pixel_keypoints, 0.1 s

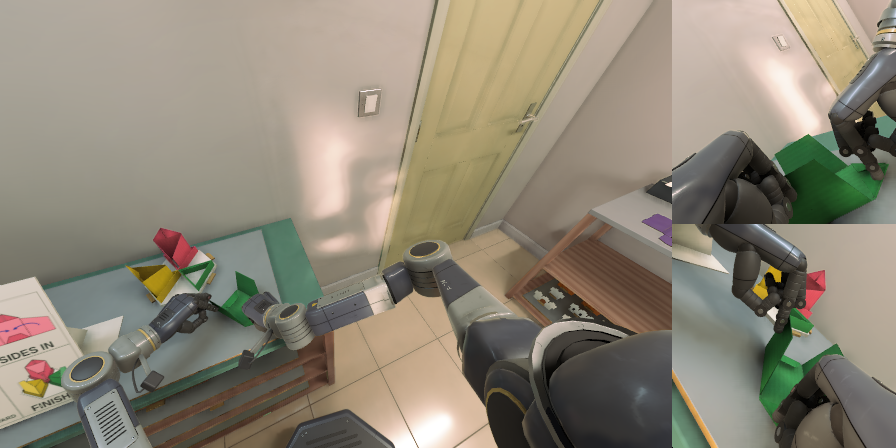R -224 275 648, -23 62 75, -74 -61 27, 0, tips 21 44 81, 17 52 126, 6 44 74, -10 40 66, -22 39 59. L -332 231 624, 33 24 91, -32 94 -13, 0, tips 21 -44 80, 17 -47 124, 6 -43 75, -10 -40 66, -22 -39 59. Base. Camera 674, 0 -72 -70

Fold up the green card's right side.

R420622510423649508419641509t500500500i498507501m500500500r500500501l500500500 L350608550385618536388607539t500500500i500499500m500500500r500500500l500500500 B500500500
